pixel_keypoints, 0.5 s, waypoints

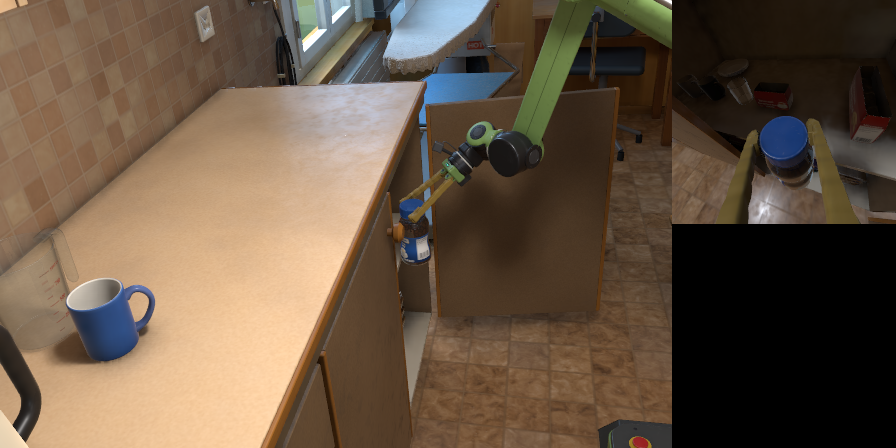R 191 -38 1690, -72 66 21, -19 -47 86, 68. Camera 1517, -12 -86 -50

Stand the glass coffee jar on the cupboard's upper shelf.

R568450496536506501530487493
